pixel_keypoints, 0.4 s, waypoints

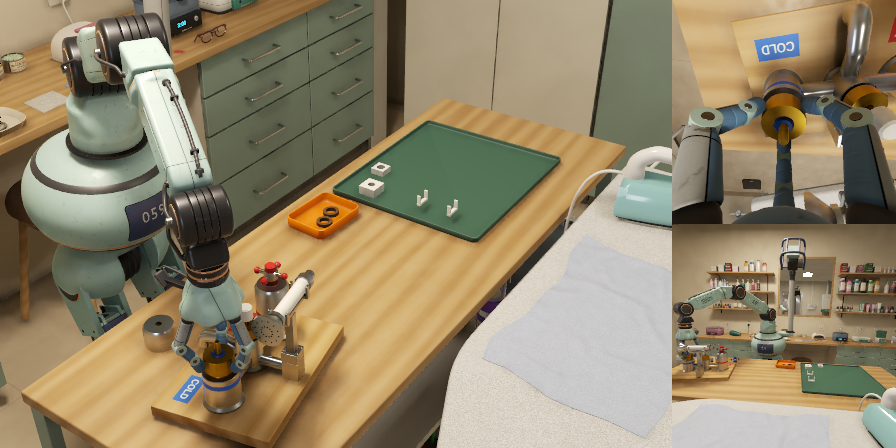R -176 199 1337, 2 84 54, 87 -28 40, 45, tips 0 -30 147, 26 15 147, -27 15 147. Base. Camera 996, -2 -84 -54

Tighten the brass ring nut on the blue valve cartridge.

R375601500368693514397700486t500510497i485492494m513492495 B500500500
